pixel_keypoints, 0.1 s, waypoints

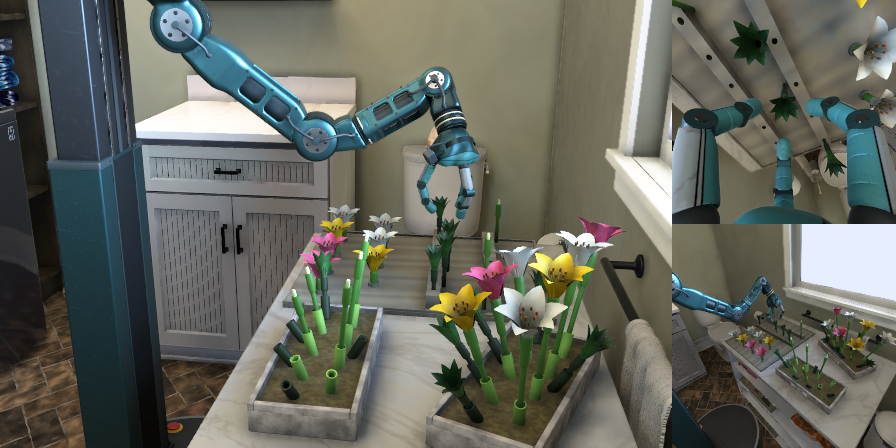R 233 -35 1470, 1 95 31, -38 -29 88, 55, tips 0 -36 152, 31 18 153, -31 18 152. Base. Camera 585, 0 -95 -32

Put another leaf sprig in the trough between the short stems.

R616391502622484503605470500t500501500i500500500m500499500
